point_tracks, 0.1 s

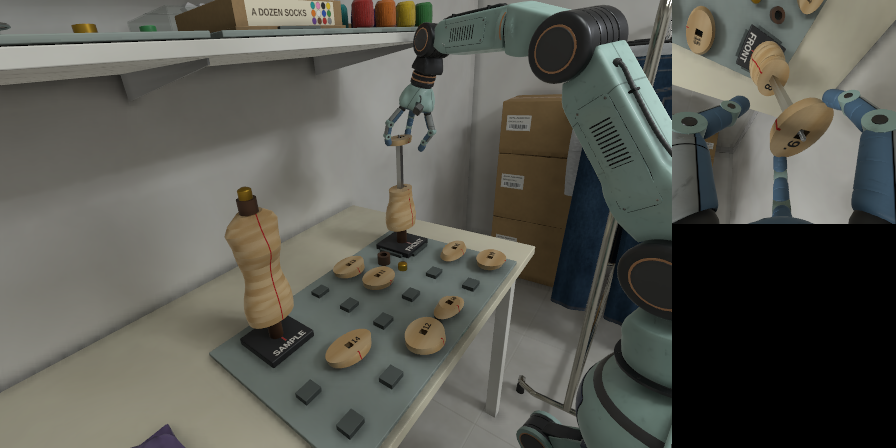R 196 -235 980, -14 79 60, -76 -47 44, 90, tips 0 -49 147, 50 24 147, -50 22 147. Base. Camera 569, -10 -90 -41
0: (417.2, 95.6, 0.908)
1: (422.1, 146.2, 0.956)
2: (388.7, 131.8, 1.005)
3: (0.000, -0.049, 0.147)
4: (0.050, 0.024, 0.147)
5: (-0.050, 0.022, 0.147)
base: (0.000, 0.000, 0.000)

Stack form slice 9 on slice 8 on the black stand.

0: (417.2, 106.3, 0.919)
1: (419.8, 154.8, 0.970)
2: (391.2, 142.0, 1.012)
3: (0.000, -0.050, 0.147)
4: (0.037, 0.021, 0.147)
5: (-0.037, 0.020, 0.146)
